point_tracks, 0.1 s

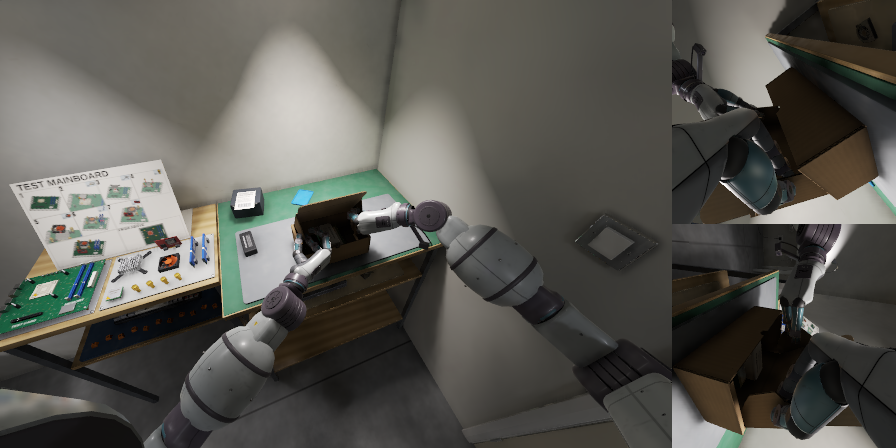R 73 -28 790, -33 -26 91, -93 25 -26, 0, tips 22 36 153, 29 55 152, 6 56 152. L -95 40 760, -35 -68 64, -94 25 -25, 8, tips 21 -38 152, 28 -57 153, 6 -77 153. Base. Camera 1552, 0 -72 -70
0: (374.2, 223.8, 0.680)
1: (359.7, 213.7, 0.792)
2: (354.3, 215.2, 0.787)
3: (0.022, 0.036, 0.153)
4: (0.029, 0.055, 0.152)
5: (0.006, 0.056, 0.152)
10: (316.8, 265.2, 0.683)
11: (301.2, 236.7, 0.757)
12: (309.8, 234.4, 0.764)
13: (0.021, -0.038, 0.152)
14: (0.028, -0.057, 0.153)
15: (0.006, -0.077, 0.153)
base: (0.000, 0.000, 0.000)

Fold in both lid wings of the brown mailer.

0: (374.0, 224.0, 0.681)
1: (359.6, 213.4, 0.793)
2: (354.2, 214.9, 0.787)
3: (0.023, 0.049, 0.149)
4: (0.029, 0.049, 0.149)
5: (0.006, 0.055, 0.152)
10: (316.7, 265.3, 0.686)
11: (302.4, 236.2, 0.759)
12: (308.5, 234.5, 0.764)
13: (0.024, -0.052, 0.148)
14: (0.028, -0.048, 0.149)
